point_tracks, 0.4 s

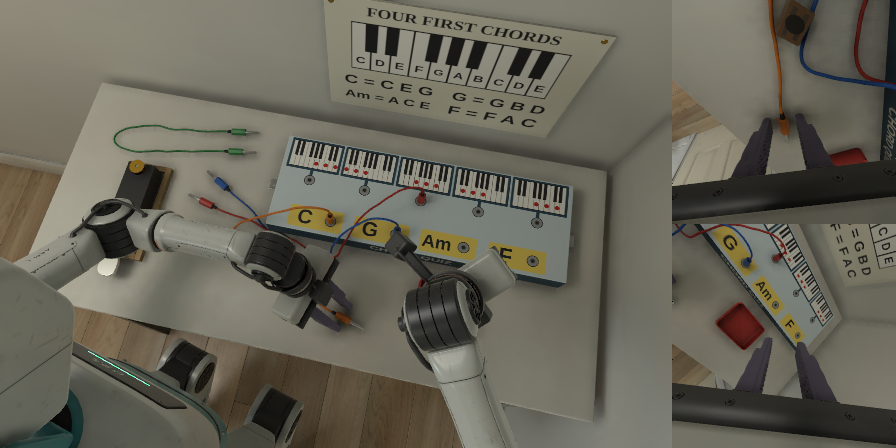R 200 74 750, 37 -6 93, 75 -57 -34, 35. L 6 171 976, 40 48 78, 48 -84 27, 36. Base. Camera 994, -3 -33 -94
0: (460.4, 288.8, 0.639)
1: (456.8, 284.2, 0.759)
2: (488.9, 263.7, 0.740)
10: (310.2, 289.7, 0.882)
11: (345.1, 300.9, 0.983)
12: (331.1, 327.0, 0.968)
base: (0.000, 0.000, 0.000)

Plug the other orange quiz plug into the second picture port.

10: (310.2, 289.6, 0.882)
11: (340.6, 309.1, 0.978)
12: (335.6, 318.5, 0.972)
